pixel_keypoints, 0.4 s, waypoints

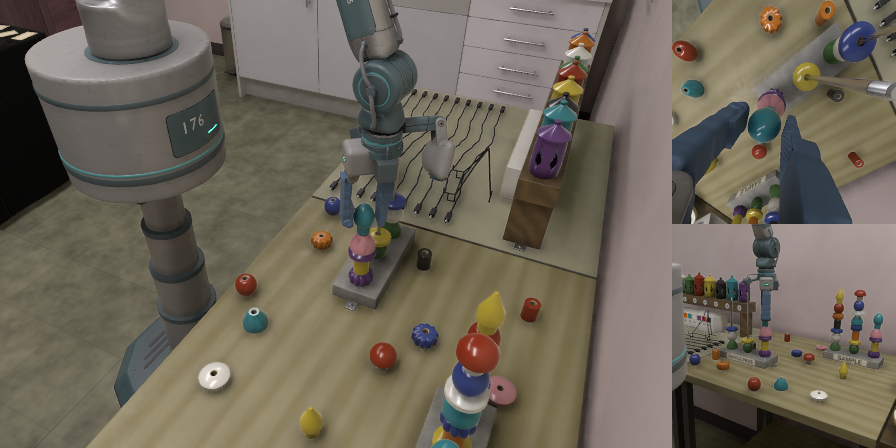R 72 -13 892, 0 78 62, 98 -12 15, 44. Base. Camera 731, 0 -78 -62

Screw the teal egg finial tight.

R537392514526494493541466531 B500500500
